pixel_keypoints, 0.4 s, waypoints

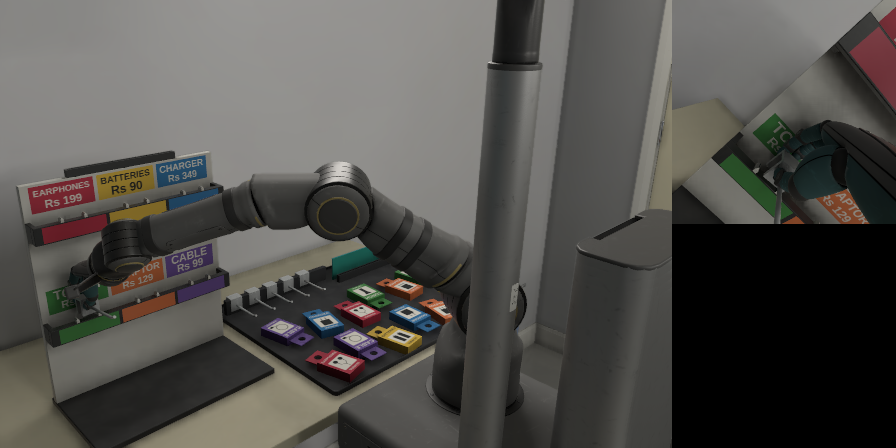R -414 138 1040, -19 84 51, -66 -50 57, 17, tips 12 44 100, 19 72 106, 3 74 105. Base. Camera 682, 0 -94 -34

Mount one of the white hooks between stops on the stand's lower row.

R248550501253639510249627503t501510494i500495500m500493499 B500500500
